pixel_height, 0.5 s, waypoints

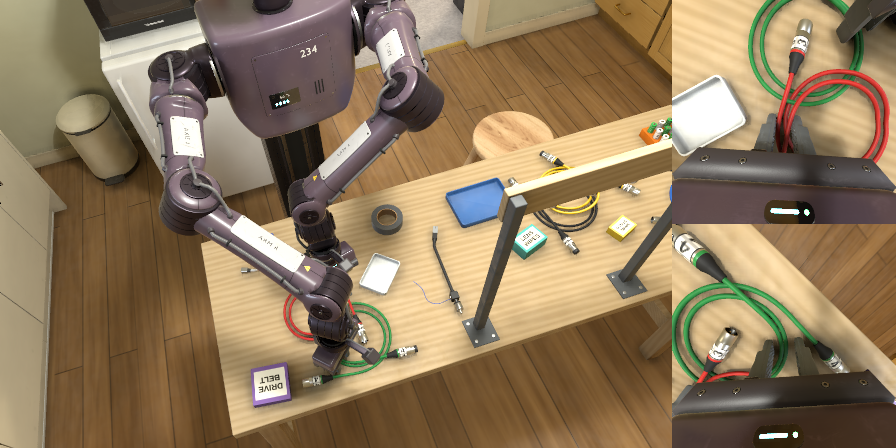R -94 1079 394, 0 100 0, -48 0 -87, 28. L -90 1076 553, 17 94 -29, -86 0 -51, 21. Base. Camera 1091, -8 82 57, 100 10 0

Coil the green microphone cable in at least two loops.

R339359010500500500472 L341293013500500500480 B500500500
